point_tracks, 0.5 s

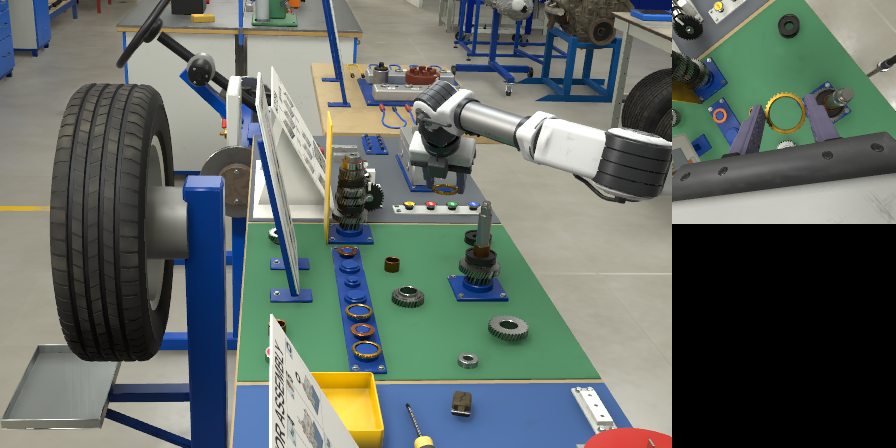R 207 -75 1599, 16 55 82, 94 17 -30, 48. Base. Camera 748, 4 -92 -38
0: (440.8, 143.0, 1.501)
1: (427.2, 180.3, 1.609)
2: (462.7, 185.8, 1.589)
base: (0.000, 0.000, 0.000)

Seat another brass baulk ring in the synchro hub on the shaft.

0: (480.6, 146.3, 1.487)
1: (471.1, 184.3, 1.594)
2: (501.4, 190.1, 1.571)
